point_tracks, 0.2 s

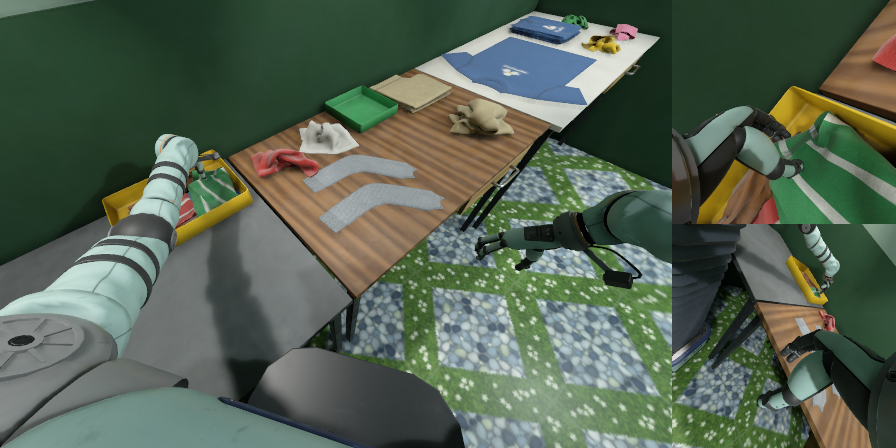R 338 75 502, 3 58 81, -92 -30 25, 61, tips 13 3 105, 18 77 106, 4 77 105. L -441 -167 809, -2 52 86, 53 73 -43, 32, tips 13 -17 104, 17 -62 105, 4 -61 105. Base. Head 14 49. Camera 1382, -3 -58 -81
0: (536.6, 225.7, 0.405)
1: (521.4, 266.0, 0.492)
2: (478.3, 252.8, 0.512)
3: (0.013, 0.003, 0.105)
4: (0.018, 0.077, 0.106)
5: (0.004, 0.077, 0.105)
10: (183.2, 143.8, 0.707)
11: (204.1, 177.8, 0.798)
12: (199.5, 167.7, 0.821)
13: (0.013, -0.017, 0.104)
14: (0.017, -0.062, 0.105)
15: (0.004, -0.061, 0.105)
base: (0.000, 0.000, 0.000)
head: (0.250, 0.848)

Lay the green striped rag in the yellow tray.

0: (536.8, 225.7, 0.405)
1: (521.5, 266.0, 0.492)
2: (478.3, 252.8, 0.512)
4: (0.018, 0.076, 0.106)
10: (180.7, 140.6, 0.697)
11: (201.9, 174.8, 0.790)
12: (197.1, 164.4, 0.811)
head: (0.248, 0.848)
